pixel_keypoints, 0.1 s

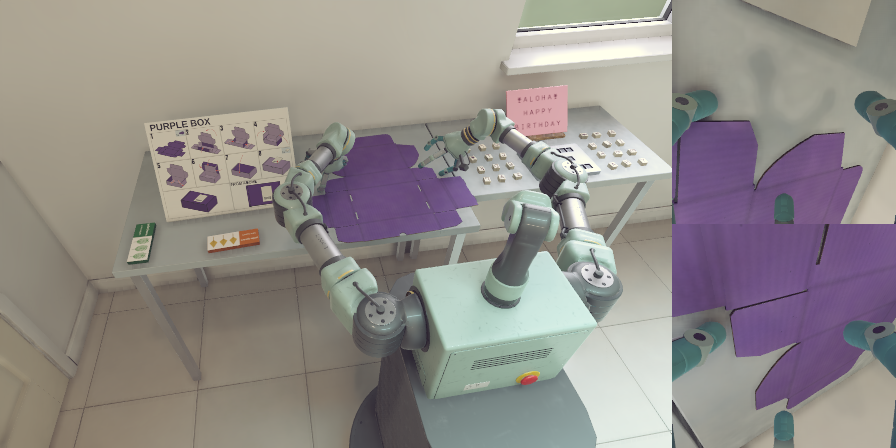R 322 -211 1417, -59 39 71, -74 -62 -28, 99, tips 0 -57 147, 50 29 147, -50 29 147. L -43 -176 1401, -21 27 94, -78 -63 0, 115, tips 0 66 147, 56 -30 146, -58 -33 146. Base. Camera 1724, -2 -70 -72

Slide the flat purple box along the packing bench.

R622387487607434488581398484t500499500i500500500m500500500 L494407484475408491507450483t500500500i502497500m500500500 B500500500
